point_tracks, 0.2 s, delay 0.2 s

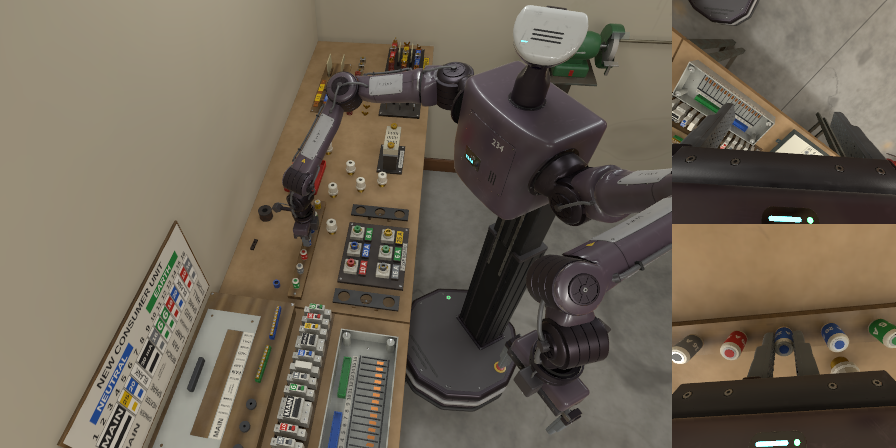R -97 53 1523, 5 63 77, 18 -77 62, 20. L 323 283 755, 5 63 77, 43 69 -59, 110. Base. Camera 1249, -5 -63 -77
0: (302.5, 215.8, 1.431)
1: (305.1, 243.4, 1.511)
2: (307.7, 234.1, 1.536)
10: (550.3, 364.1, 0.663)
11: (555.4, 429.0, 0.717)
12: (502.5, 358.5, 0.794)
base: (0.000, 0.000, 0.000)

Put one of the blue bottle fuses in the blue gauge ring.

0: (303.9, 211.1, 1.410)
1: (306.7, 238.2, 1.493)
2: (308.7, 231.1, 1.512)
10: (550.4, 364.0, 0.663)
11: (555.5, 429.0, 0.717)
12: (502.5, 358.5, 0.794)
